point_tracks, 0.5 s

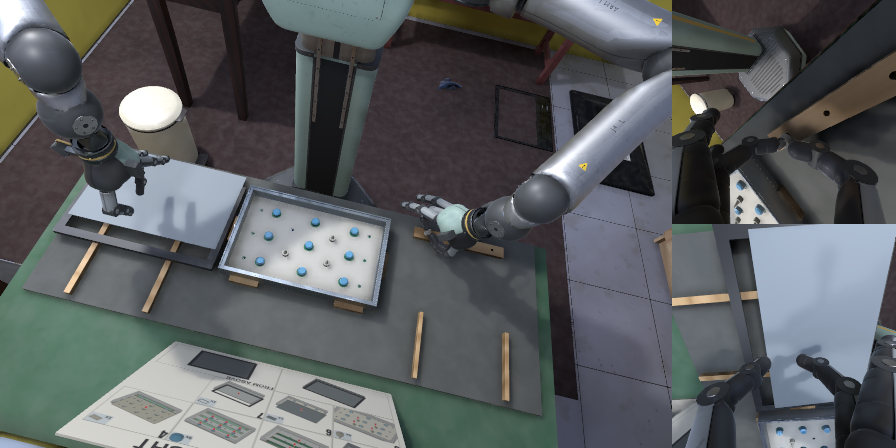R -394 -49 732, -10 47 88, 21 -85 48, 28, tips 0 -24 145, 23 101 131, 0 22 147, -23 101 131. L 208 19 855, -37 12 92, 42 91 5, 7, tips 0 13 127, 23 -78 145, 0 -12 133, -23 -78 145. Base. Camera 1608, 11 -47 -88
0: (105.5, 159.7, 0.626)
1: (126.3, 208.0, 0.720)
2: (137.9, 187.6, 0.743)
3: (0.000, -0.024, 0.145)
4: (0.023, 0.101, 0.131)
5: (0.000, 0.022, 0.147)
6: (-0.023, 0.101, 0.131)
10: (462.6, 225.4, 0.744)
11: (429.0, 236.8, 0.856)
12: (424.1, 225.9, 0.854)
13: (0.000, 0.013, 0.127)
14: (0.023, -0.078, 0.145)
15: (0.000, -0.012, 0.133)
16: (-0.023, -0.078, 0.145)
base: (0.000, 0.000, 0.000)

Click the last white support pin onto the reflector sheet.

0: (105.5, 159.9, 0.626)
1: (126.2, 208.1, 0.720)
2: (137.9, 187.7, 0.743)
4: (0.023, 0.103, 0.128)
6: (-0.023, 0.103, 0.128)
10: (462.1, 225.4, 0.749)
11: (428.1, 235.3, 0.860)
12: (424.5, 227.4, 0.859)
13: (0.000, 0.007, 0.124)
15: (0.000, -0.001, 0.127)
16: (-0.023, -0.079, 0.144)
